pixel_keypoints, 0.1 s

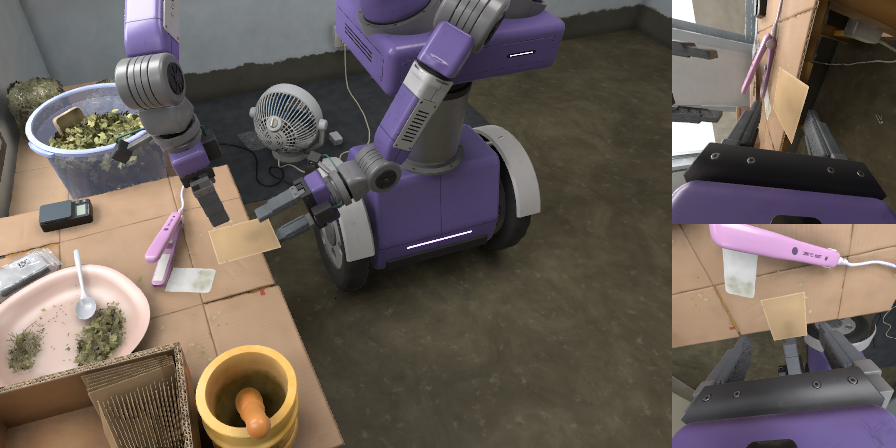R -205 -44 862, 19 66 73, -37 -64 67, 94. L -119 2 956, -88 47 -4, 29 60 74, 60. Camera 1142, 1 -72 -69

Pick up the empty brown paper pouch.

R347376500 L484457497434521495418485499
